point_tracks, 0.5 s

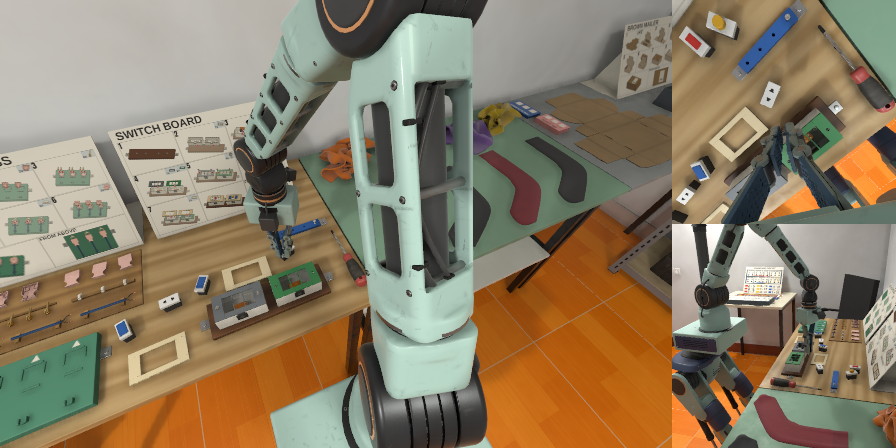R -127 60 721, 0 65 76, 100 5 -5, 7. Base. Camera 688, 0 -65 -76
0: (274.3, 214.2, 0.630)
1: (276.3, 247.7, 0.722)
2: (287.6, 248.4, 0.720)
base: (0.000, 0.000, 0.000)

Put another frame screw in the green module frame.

0: (263.5, 239.7, 0.592)
1: (269.9, 275.3, 0.677)
2: (276.0, 269.1, 0.688)
